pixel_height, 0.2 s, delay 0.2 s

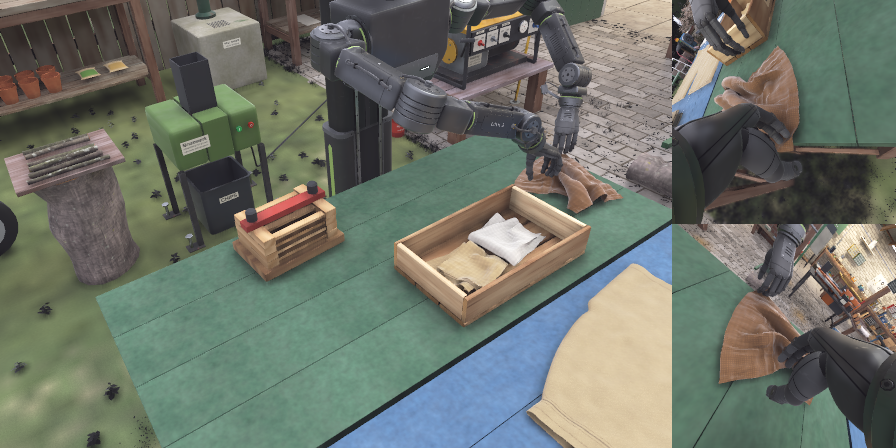R 478 785 1215, 1 100 0, 89 -1 46, 35, tips 12 16 104, 18 63 105, 3 63 105, -11 64 102, -23 65 92. L 607 832 1436, 6 99 16, 35 -17 92, 35, tips 13 -15 104, 18 -64 105, 4 -63 105, -11 -64 102, -23 -65 92. Base. Camera 858, -4 60 80, 100 6 0

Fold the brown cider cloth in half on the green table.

R524167074501527500499t500500500i500500500m500501500r500500500l500500500 L557142035489498504509t500504500i500496500m500495500r500495500l500496500 B500500500
